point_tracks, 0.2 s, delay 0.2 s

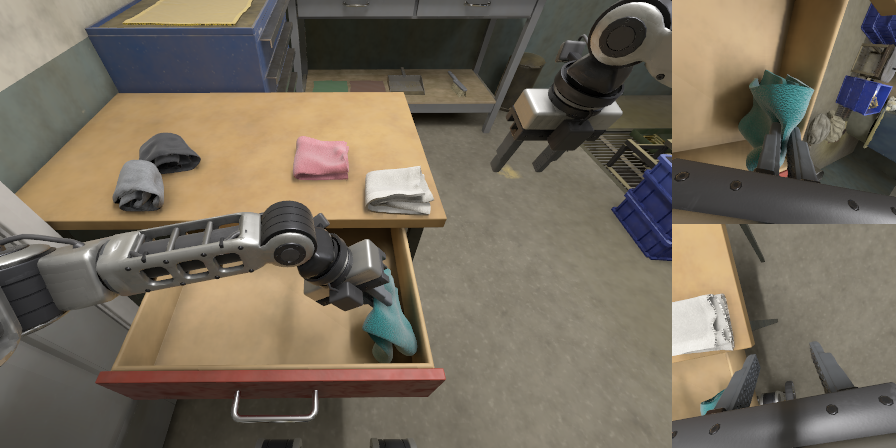R 295 -98 480, -2 47 88, 100 0 2, 60. L 70 120 473, 60 52 61, 80 -41 -45, 9. Base. Head 0 49. Camera 1228, 0 -66 -75
0: (572.2, 99.7, 0.374)
1: (494.0, 162.0, 0.479)
2: (542.8, 162.1, 0.481)
10: (333.4, 265.8, 0.401)
11: (387.3, 295.7, 0.467)
12: (371.4, 301.1, 0.480)
base: (0.000, 0.000, 0.000)
head: (-0.001, 0.851)

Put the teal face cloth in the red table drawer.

0: (572.2, 99.8, 0.374)
1: (494.0, 162.2, 0.479)
2: (542.8, 162.2, 0.481)
10: (321.6, 275.4, 0.417)
11: (378.3, 301.6, 0.480)
12: (365.6, 306.4, 0.492)
head: (-0.003, 0.853)
